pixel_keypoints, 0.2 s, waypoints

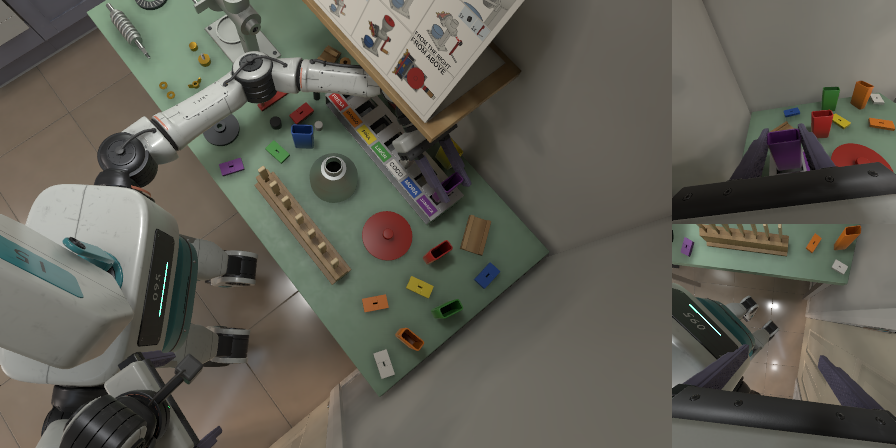R -232 272 691, 0 23 97, 59 78 -18, 128. L 263 -78 973, 53 79 30, -80 59 -14, 52. Camera 1063, 0 -23 -97

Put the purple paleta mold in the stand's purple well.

R323776500329696500378816500 L590381508604460508627436506
